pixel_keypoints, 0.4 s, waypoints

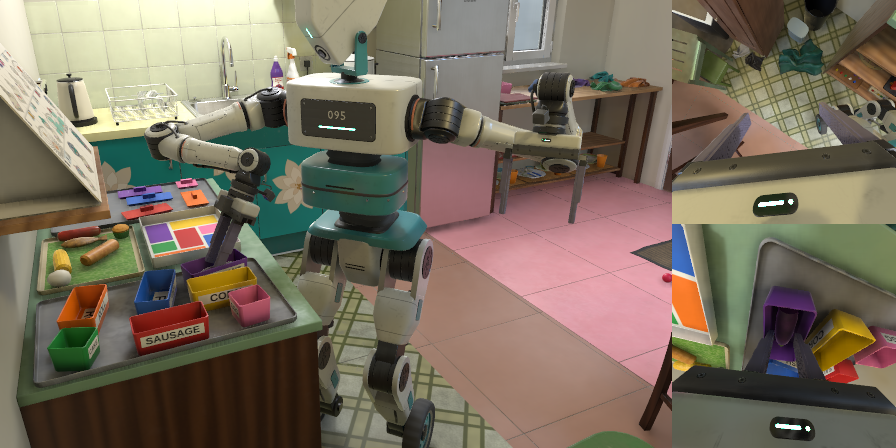R -294 90 1391, -38 92 6, 60 29 -74, 37. L 424 -24 1208, -9 98 16, -91 -15 40, 128. Base. Camera 675, -2 -92 -39

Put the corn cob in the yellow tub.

R396472493373533493384545493 L706397500 B500500500
